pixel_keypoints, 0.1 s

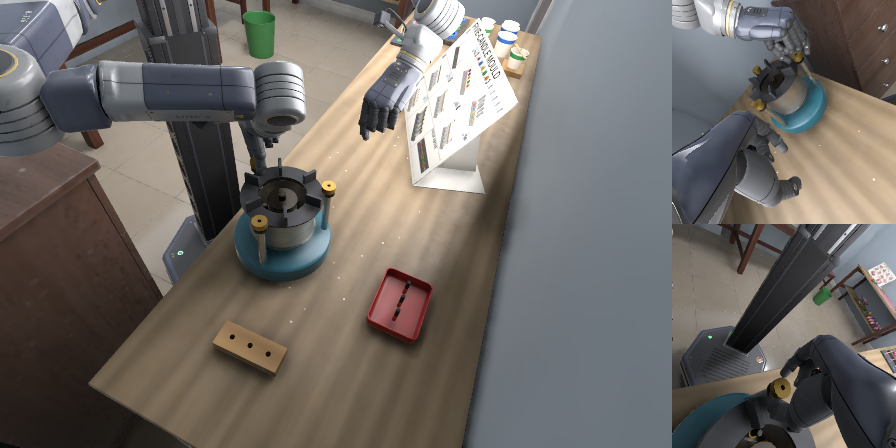R -153 -120 701, -10 62 78, -40 -74 55, 19, tips 15 23 124, 15 71 126, 6 43 74, -10 40 66, -21 39 59. L 80 -198 765, -10 63 77, 66 -54 52, 21, tips 15 -22 125, 15 -72 125, 7 -43 74, -10 -40 66, -21 -39 60. Base. Camera 649, 10 -63 -77

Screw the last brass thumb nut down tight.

R415325500423415502417398498t500504501i500494500m500500500l500500500 L548278500t500500500i500500500m500500500r500500500l500500500 B500500500
